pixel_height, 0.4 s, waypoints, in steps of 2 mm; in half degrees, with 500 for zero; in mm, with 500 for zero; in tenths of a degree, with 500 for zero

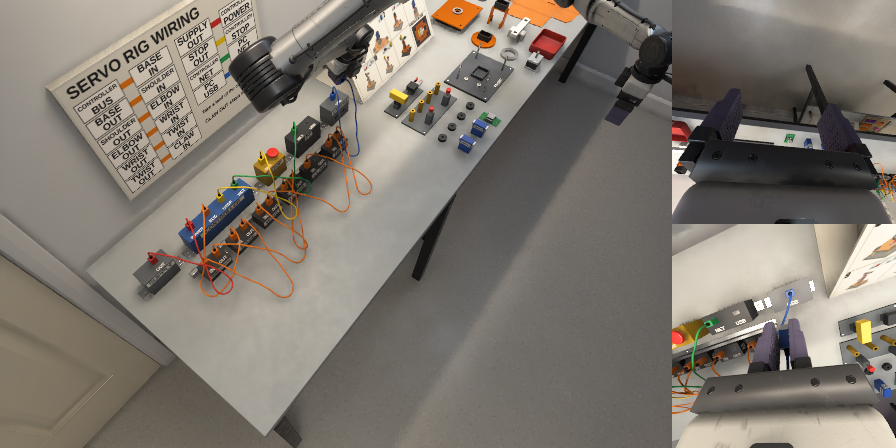R 3 791 933, -19 93 30, 73 -7 68, 15. L 734 816 840, 0 100 0, -61 0 -79, 94. Base. Camera 1760, 0 86 51, 100 0 0

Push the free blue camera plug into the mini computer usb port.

R307091472475490478485 L621106472 B500500500
